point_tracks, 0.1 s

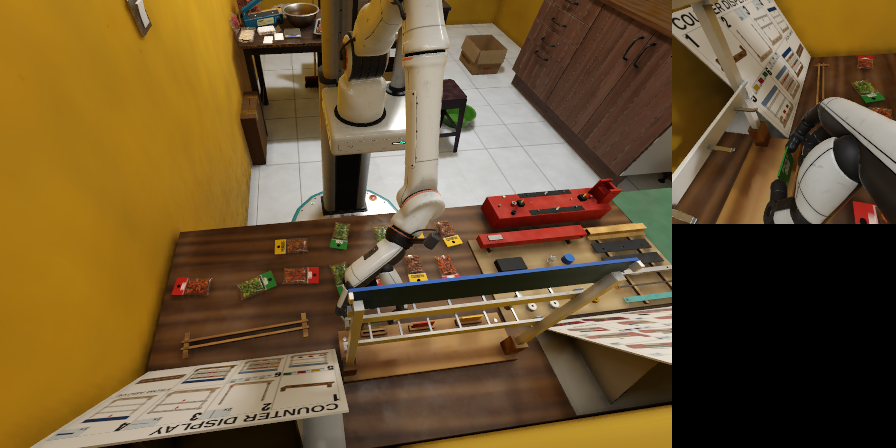R 89 228 676, 16 97 19, -99 16 4, 28, tips 23 32 156, 23 100 156, 9 62 97, -14 58 86, -31 57 78. Base. Camera 743, 1 -61 -79
0: (367.1, 274.3, 0.653)
1: (385.2, 322.8, 0.675)
2: (364.1, 325.8, 0.677)
3: (0.023, 0.032, 0.156)
4: (0.023, 0.100, 0.156)
5: (0.009, 0.062, 0.097)
6: (-0.014, 0.058, 0.086)
7: (-0.031, 0.057, 0.078)
base: (0.000, 0.000, 0.000)

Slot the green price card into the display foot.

0: (366.4, 283.4, 0.658)
1: (384.8, 331.9, 0.676)
2: (364.9, 334.9, 0.678)
3: (0.023, 0.034, 0.156)
4: (0.023, 0.099, 0.156)
6: (-0.015, 0.058, 0.086)
7: (-0.030, 0.057, 0.079)
